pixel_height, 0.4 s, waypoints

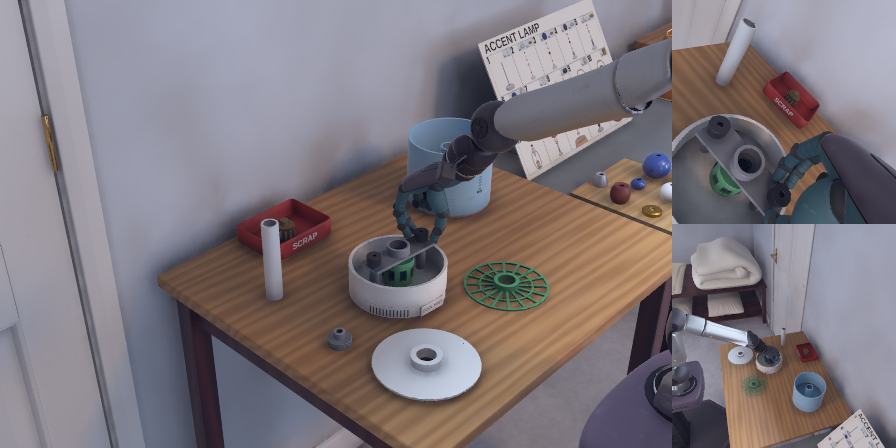R 122 771 1253, 1 100 0, -83 1 56, 29, tips 15 25 124, 24 69 125, 6 69 125, -10 40 66, -21 39 59. Base. Camera 867, -1 52 86, 100 2 0

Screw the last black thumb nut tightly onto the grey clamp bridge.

R421229097500406501501t500500500i500500501m500499500r500500500l500500500 B500500500
